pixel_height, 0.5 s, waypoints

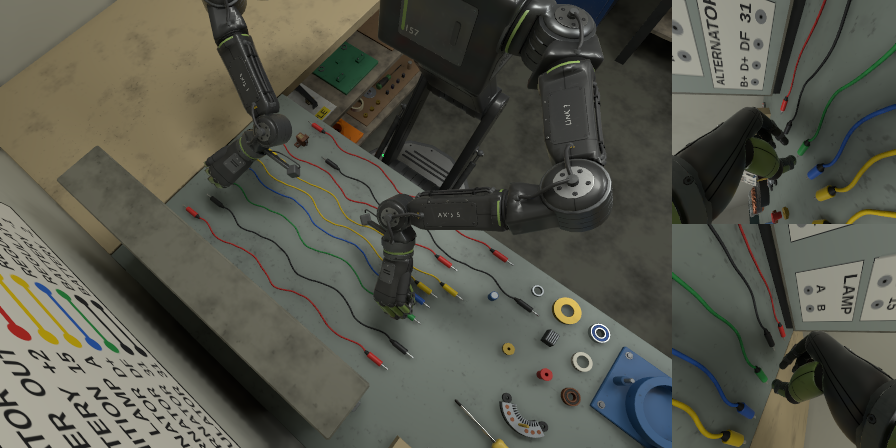R -321 873 488, -51 77 39, -62 -1 -79, 9, tips 15 30 125, 15 63 126, 6 44 74, -10 40 66, -21 39 59. L 109 876 155, 50 77 -40, 62 0 79, 9, tips 15 -30 125, 15 -64 126, 6 -44 74, -10 -40 66, -21 -39 59. Base. Camera 922, -4 93 37, 100 5 0

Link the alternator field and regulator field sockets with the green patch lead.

R228179009500500500501t500500500i500501500m500500500r500501501l500500500 L404311009499500500501t500500500i500499500m500500500r500499501l500500500 B500500500
